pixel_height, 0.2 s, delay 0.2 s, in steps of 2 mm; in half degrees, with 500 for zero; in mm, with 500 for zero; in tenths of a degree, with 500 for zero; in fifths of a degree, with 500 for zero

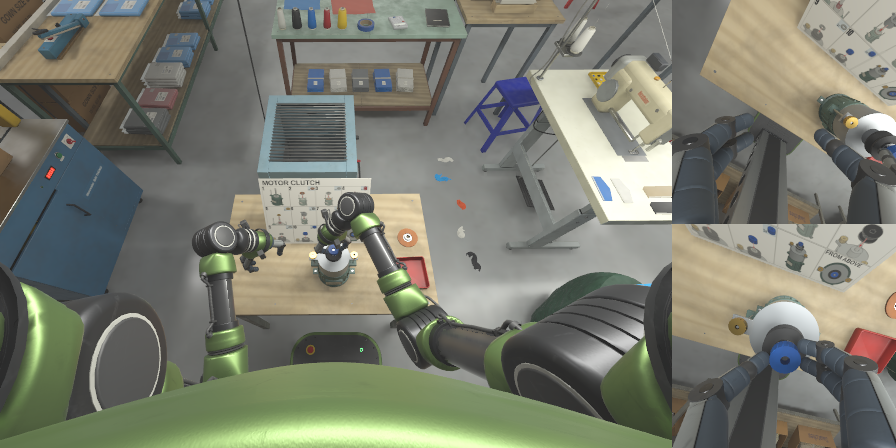R -10 834 333, 1 100 0, 91 -1 41, 30, tips 0 -24 145, 12 23 146, -12 24 147. L -212 785 280, 0 100 0, 87 0 50, 66, tips 0 42 145, 12 -41 147, -12 -41 147. Base. Head 0 63. Camera 1824, 0 89 45, 100 0 0

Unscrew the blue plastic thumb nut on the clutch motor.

R332248495501618501506t500497500i500503500m500503500 L266258519500500500500t500500500i500500500m500500500 B500500500
